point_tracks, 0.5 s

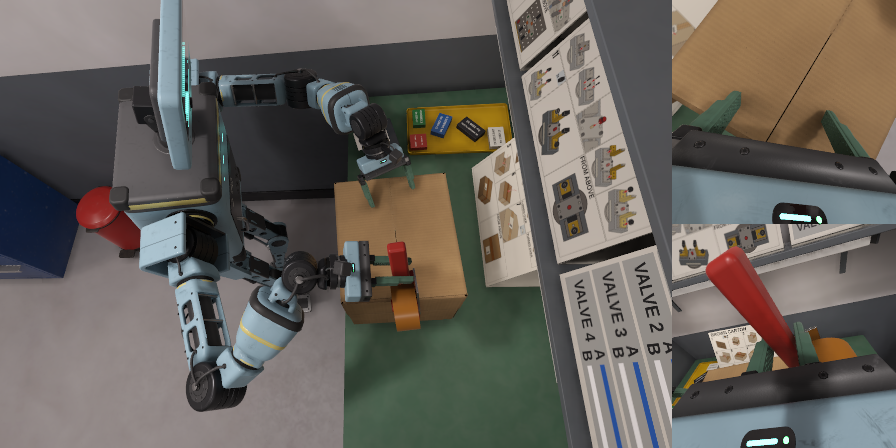R 138 92 830, 100 -1 6, 3 92 -40, 27. L 148 -82 1124, 34 80 50, -91 41 -5, 109. Base. Camera 2171, -13 -40 -91
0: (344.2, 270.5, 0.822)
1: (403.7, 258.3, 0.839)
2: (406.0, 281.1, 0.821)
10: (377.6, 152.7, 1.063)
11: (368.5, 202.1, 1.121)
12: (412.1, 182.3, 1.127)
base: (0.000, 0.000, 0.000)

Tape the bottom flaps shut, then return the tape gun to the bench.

0: (343.2, 225.8, 0.856)
1: (400.8, 222.2, 0.870)
2: (401.8, 230.8, 0.860)
10: (378.2, 154.0, 1.067)
11: (369.0, 203.0, 1.127)
12: (412.7, 183.0, 1.132)
